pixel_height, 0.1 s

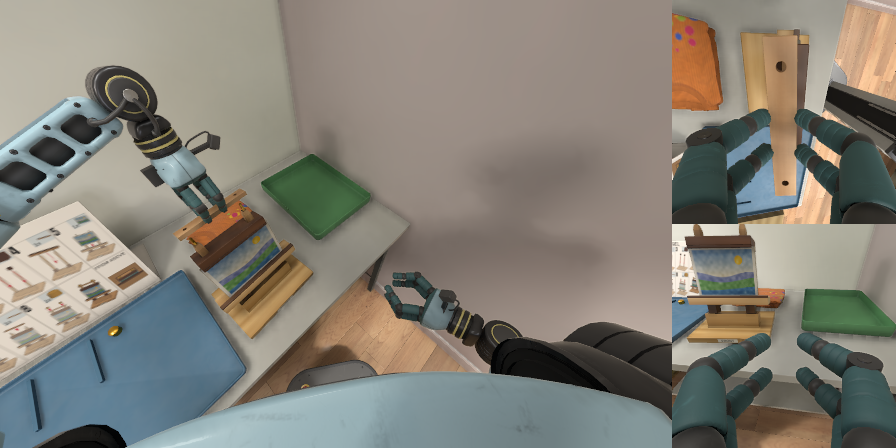R 141 531 199, -78 21 59, 61 0 80, 22, tips 19 -19 131, 19 19 131, -19 19 131, -19 -19 131. L -265 362 304, 17 97 -15, 75 -22 -62, 19, tips 19 16 131, 19 -19 131, -19 -17 131, -19 18 131. Base. Camera 697, 0 81 59, 100 0 0

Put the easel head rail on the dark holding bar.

R393286166500500500501t500500500i500500501m500500500r500501500 L210209333501500500485t500489496i500517494m500516494r500485494 B500500500
